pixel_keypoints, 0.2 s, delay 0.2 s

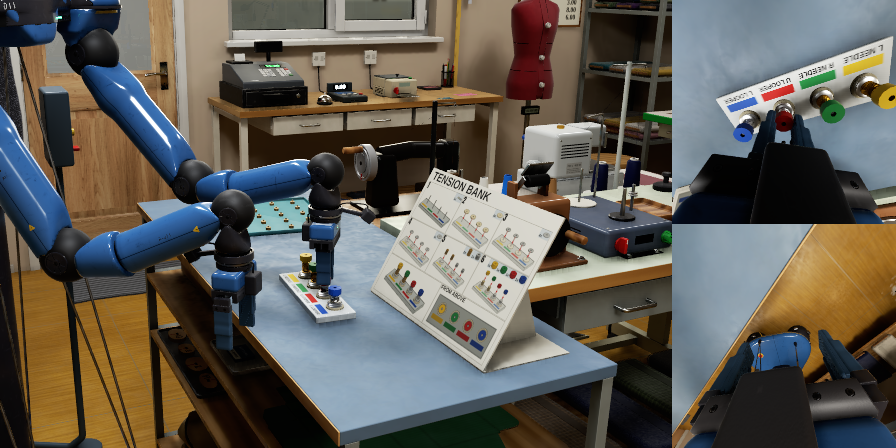R -180 192 1448, -1 96 29, -27 28 -92, 94. L -23 108 1678, -1 96 29, 16 -29 94, 24. Base. Camera 652, 1 -96 -29

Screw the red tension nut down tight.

R398564500 L488494500491569503485583497 B500500500
